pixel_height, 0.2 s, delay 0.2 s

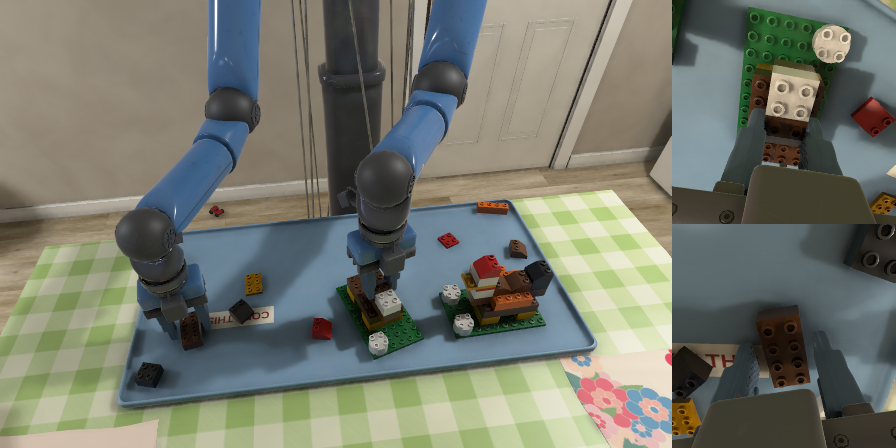R -278 645 426, 0 100 0, -95 0 -32, 46. L 51 584 457, 0 100 0, -92 0 -39, 30. Base. Camera 674, -3 69 72, 100 4 0

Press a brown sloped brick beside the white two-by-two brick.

R189326025 L379288078501500501470 B500500500
